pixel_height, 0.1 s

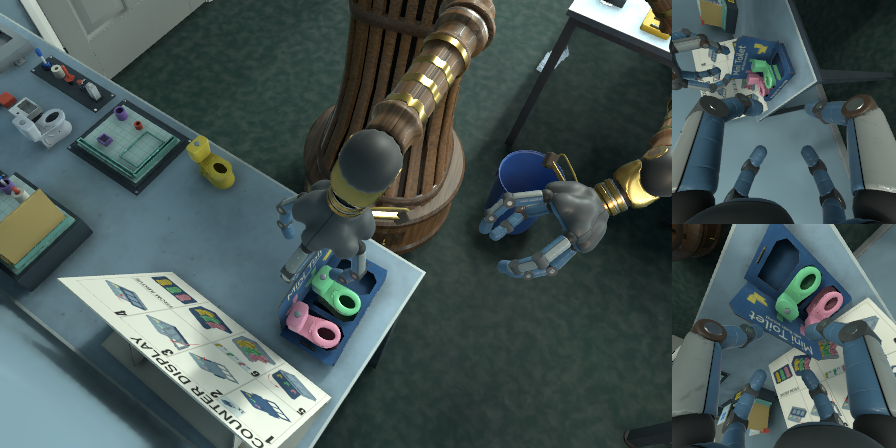R -22 811 376, -28 96 -1, -60 -18 -78, 86, tips 0 -53 179, 52 0 179, 0 53 179, -53 0 179. L 324 837 400, -79 57 -23, 14 53 84, 86, tips 0 53 179, 53 0 179, 0 -53 179, -53 0 179. Camera 1007, 2 88 47, 100 -2 0

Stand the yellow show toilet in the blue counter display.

R294229201500500501499t500499500i500500500m499499500r500500500 L502247170500500500500t500501499i500500500m500500500r500500500
